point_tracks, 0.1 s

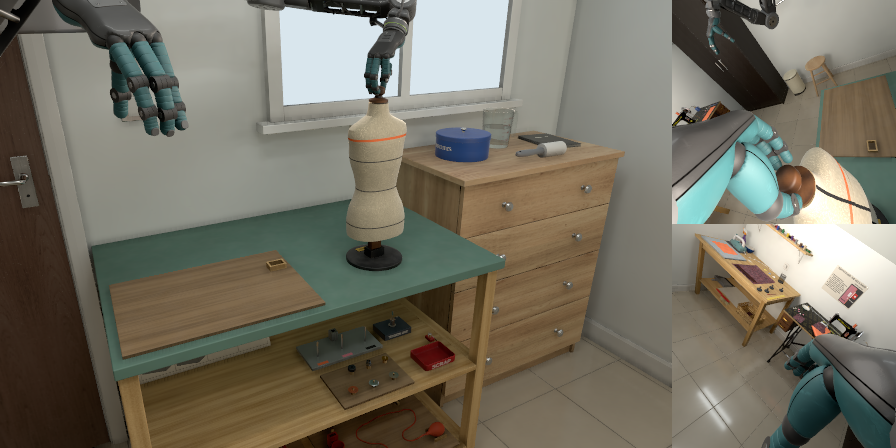R -209 -122 554, 5 90 42, 75 25 -62, 96, tips 15 -12 123, 21 106 124, 4 106 125, -13 107 122. L 109 -349 1284, 1 92 38, 48 -34 81, 37, tips 15 -21 124, 24 -73 125, 6 -73 126, -10 -40 65. Base. Camera 649, -1 -93 -38
0: (119.3, -6.8, 0.503)
1: (119.7, 107.3, 0.590)
2: (173.9, 118.9, 0.518)
3: (0.015, -0.012, 0.123)
4: (0.021, 0.106, 0.124)
5: (0.004, 0.106, 0.125)
6: (-0.013, 0.107, 0.122)
10: (379.0, 36.3, 1.237)
11: (382.1, 85.0, 1.307)
12: (373.0, 87.7, 1.260)
13: (0.015, -0.021, 0.124)
14: (0.024, -0.073, 0.125)
15: (0.006, -0.073, 0.126)
16: (-0.010, -0.040, 0.065)
base: (0.000, 0.000, 0.000)

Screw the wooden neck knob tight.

0: (119.5, -6.6, 0.503)
1: (119.8, 107.4, 0.590)
2: (173.9, 119.0, 0.518)
10: (379.1, 35.8, 1.237)
11: (378.9, 84.6, 1.308)
12: (376.6, 87.4, 1.256)
16: (-0.010, -0.040, 0.066)
